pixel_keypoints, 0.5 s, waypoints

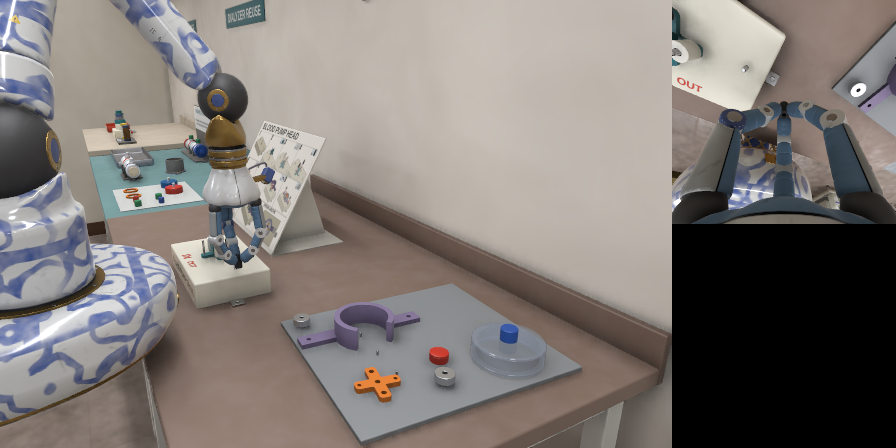R -165 50 837, 2 95 31, 46 27 -85, 8, tips 0 -12 146, 11 6 146, -10 6 147. Base. Camera 411, -2 -95 -31

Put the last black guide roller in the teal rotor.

R365405597373499590372504598t500506497i494496497m507495496 B500500500
